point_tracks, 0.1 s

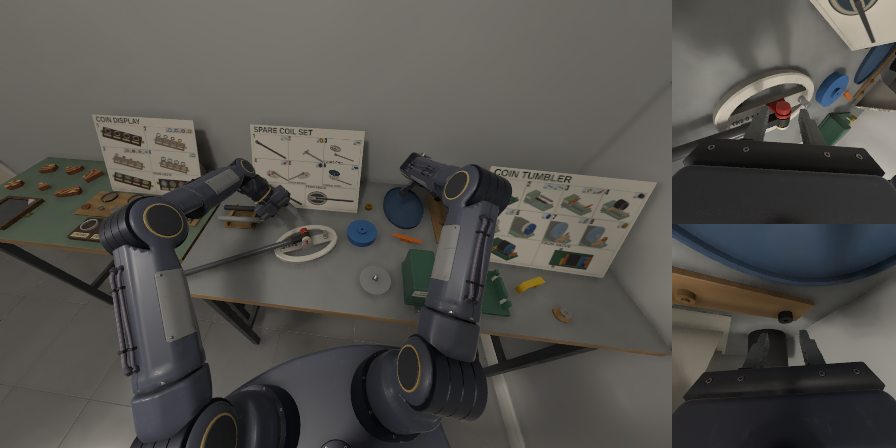R 399 -128 883, 66 26 70, -36 -71 61, 44. L -142 -10 758, 61 61 51, 78 -56 -27, 43. Base. Camera 650, 0 -65 -76
0: (424.8, 178.4, 0.798)
1: (441.6, 195.8, 0.863)
2: (431.3, 185.7, 0.902)
10: (265.8, 196.6, 0.697)
11: (300.0, 214.9, 0.750)
12: (286.4, 225.4, 0.767)
base: (0.000, 0.000, 0.000)

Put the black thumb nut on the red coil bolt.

0: (425.3, 179.8, 0.807)
1: (441.9, 196.9, 0.872)
2: (431.6, 187.0, 0.911)
10: (269.0, 199.5, 0.703)
11: (302.7, 217.5, 0.755)
12: (289.1, 227.8, 0.772)
